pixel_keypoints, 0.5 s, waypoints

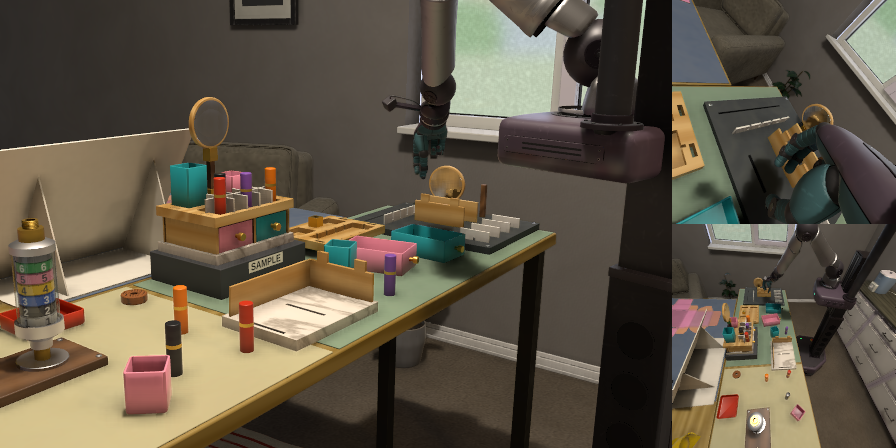R 203 -126 1726, 0 96 28, 1 -28 96, 32, tips 15 23 124, 23 70 126, 6 70 125, -10 41 66, -22 39 59. Base. Camera 452, 1 -97 -24

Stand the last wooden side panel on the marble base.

R599351569593424570603419563t500500500i500500500m499499500r500500500l501500499 B500500500
